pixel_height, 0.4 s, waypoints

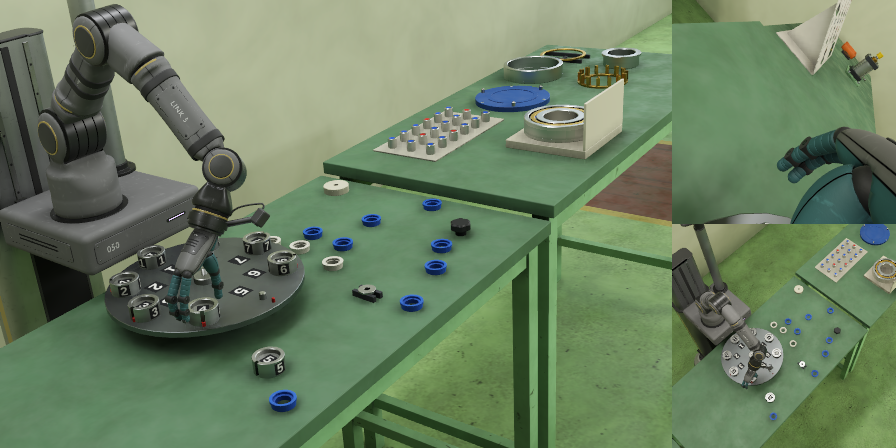R -280 686 1272, -1 100 0, -61 0 -79, 68, tips 13 -1 105, 20 80 106, 6 80 106. Base. Camera 783, -4 41 91, 100 9 0

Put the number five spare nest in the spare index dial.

R243316089500439499499t500500500i500500500m500500500 B500500500
